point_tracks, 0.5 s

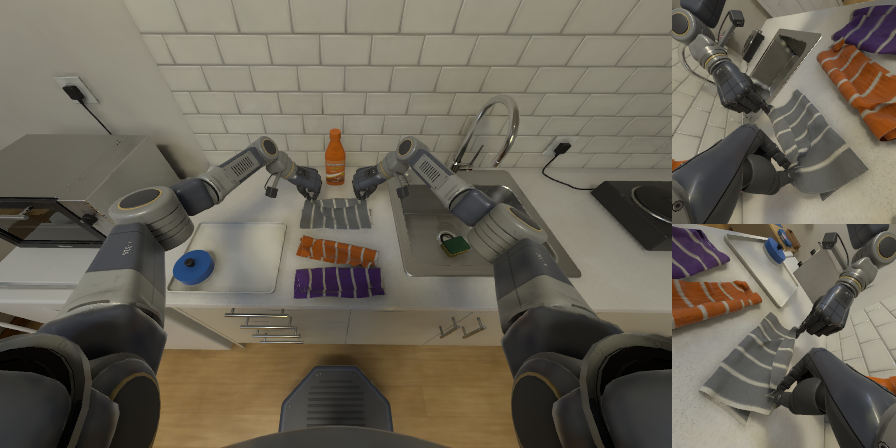R 92 -95 782, 0 40 91, -100 0 0, 0, tips 15 41 125, 16 56 127, 7 45 63, -10 43 56, -22 42 51. L -85 -93 781, 0 41 91, -100 0 0, 0, tips 14 -39 125, 16 -53 126, 6 -45 62, -10 -43 56, -22 -42 51. Base. Head 0 52. Camera 1540, 0 -62 -79
0: (365.5, 175.3, 0.672)
1: (364.1, 195.9, 0.782)
2: (358.4, 195.9, 0.782)
3: (0.015, 0.041, 0.125)
4: (0.016, 0.056, 0.127)
5: (0.007, 0.045, 0.063)
6: (-0.010, 0.043, 0.056)
7: (-0.022, 0.042, 0.051)
10: (306.7, 175.8, 0.672)
11: (307.8, 196.5, 0.781)
12: (313.6, 196.5, 0.781)
13: (0.014, -0.039, 0.125)
14: (0.016, -0.053, 0.126)
15: (0.006, -0.045, 0.062)
16: (-0.010, -0.043, 0.056)
17: (-0.022, -0.042, 0.051)
base: (0.000, 0.000, 0.000)
head: (-0.001, 0.900)

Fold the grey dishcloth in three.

0: (365.4, 184.2, 0.676)
1: (364.0, 203.5, 0.786)
2: (358.3, 203.5, 0.786)
3: (0.015, 0.055, 0.122)
4: (0.019, 0.040, 0.121)
6: (-0.010, 0.044, 0.055)
7: (-0.021, 0.041, 0.051)
10: (307.1, 183.6, 0.679)
11: (308.1, 202.9, 0.789)
12: (313.9, 202.9, 0.789)
13: (0.016, -0.052, 0.121)
14: (0.018, -0.040, 0.121)
17: (-0.021, -0.041, 0.051)
